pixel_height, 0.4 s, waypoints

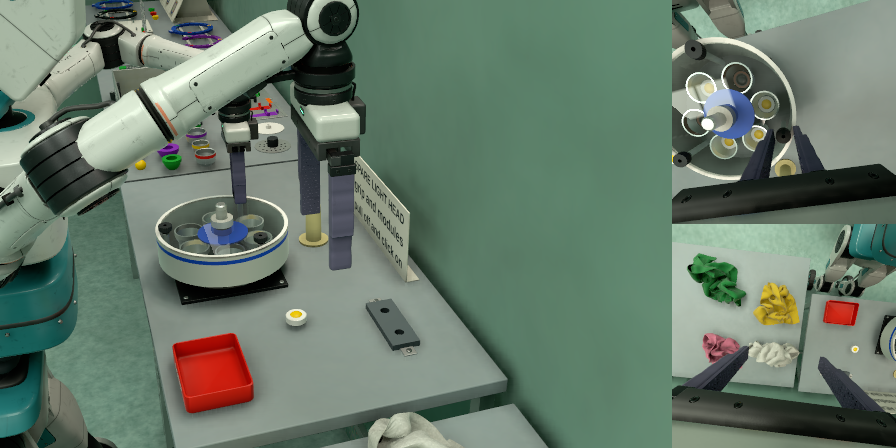R -14 463 855, 0 100 0, -27 0 96, 128. L -202 746 1539, 0 100 0, -21 0 98, 34. Camera 866, 0 47 88, 100 0 0

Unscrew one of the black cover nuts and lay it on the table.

R323229403 L238192120500528500480
